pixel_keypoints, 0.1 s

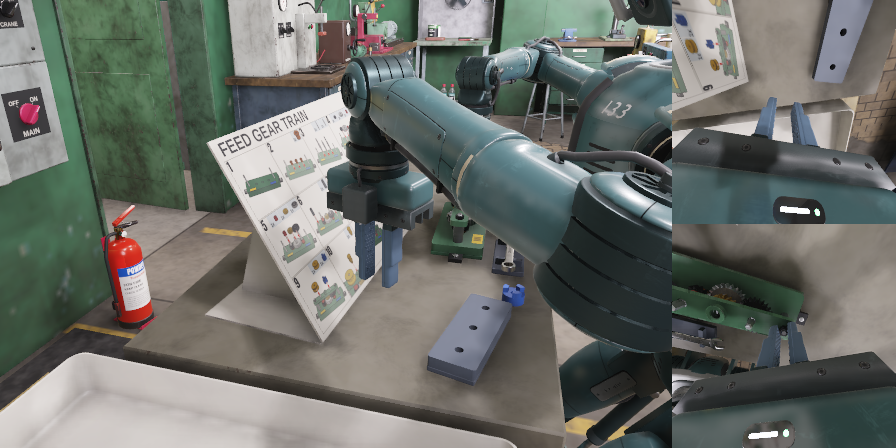R 267 -88 1052, 2 92 39, -20 -38 90, 12. L 49 55 604, 3 92 39, 78 23 -59, 22. Base. Camera 1274, -2 -92 -39

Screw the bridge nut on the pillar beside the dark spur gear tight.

R635345500631436505629431495 B500500500
